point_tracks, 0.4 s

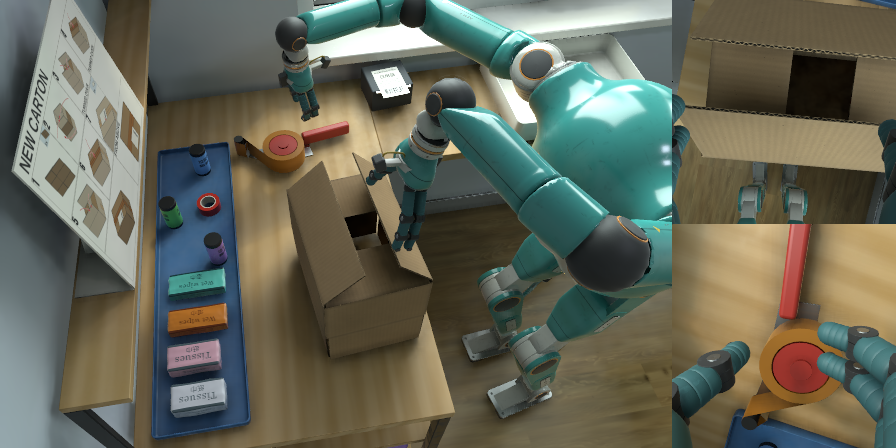R -85 -295 1436, 4 47 88, 49 76 -42, 46, tips 0 -32 145, 12 31 147, -12 31 146. L 90 -25 998, -33 64 69, -32 -77 55, 126, tips 0 75 146, 12 -74 146, -12 -74 147. Base. Camera 1144, -2 -58 -81
0: (296.4, 71.0, 1.330)
1: (295.0, 95.9, 1.450)
2: (307.4, 113.6, 1.422)
3: (0.000, -0.032, 0.145)
4: (0.012, 0.031, 0.147)
5: (-0.012, 0.031, 0.146)
10: (416.1, 158.8, 0.915)
11: (371.5, 178.0, 1.039)
12: (403.0, 241.5, 0.957)
13: (0.000, 0.075, 0.146)
14: (0.012, -0.074, 0.146)
15: (-0.012, -0.074, 0.147)
base: (0.000, 0.000, 0.000)

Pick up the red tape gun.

0: (296.6, 75.0, 1.368)
1: (306.3, 99.1, 1.487)
2: (317.1, 115.0, 1.452)
4: (0.012, 0.030, 0.147)
5: (-0.012, 0.030, 0.146)
10: (416.0, 158.8, 0.915)
11: (371.5, 178.1, 1.039)
12: (403.0, 241.6, 0.957)
13: (0.000, 0.075, 0.145)
14: (0.012, -0.074, 0.147)
15: (-0.012, -0.073, 0.146)
